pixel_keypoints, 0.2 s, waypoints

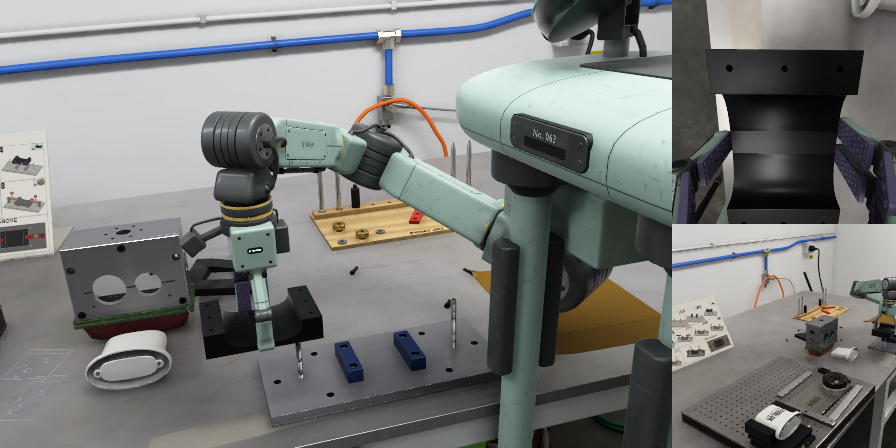R -102 131 803, 5 94 35, -27 -32 91, 95. Base. Camera 516, -6 -94 -35

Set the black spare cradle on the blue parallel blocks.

R456508518472659524457606511 B500500500
